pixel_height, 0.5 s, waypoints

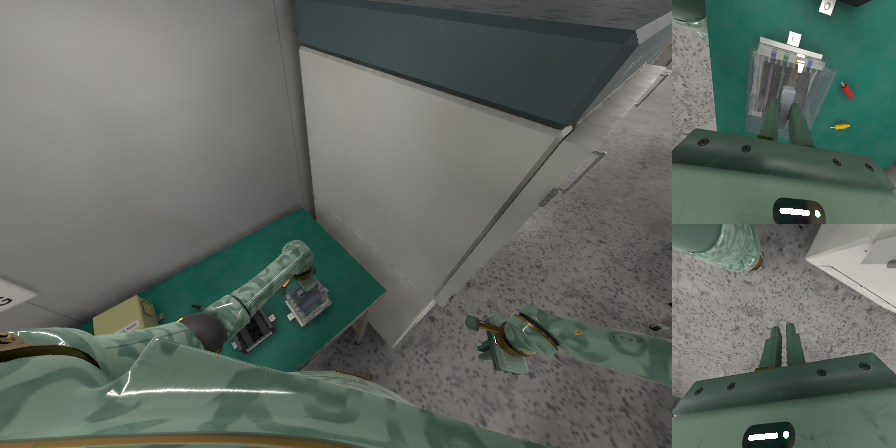R 389 668 130, 1 100 0, 21 -1 98, 8. L -108 738 342, 0 100 0, -64 0 77, 14. Base. Camera 870, 0 76 66, 100 0 0

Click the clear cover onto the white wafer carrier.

R483351202500500500501 L305290115500500500496 B500500500
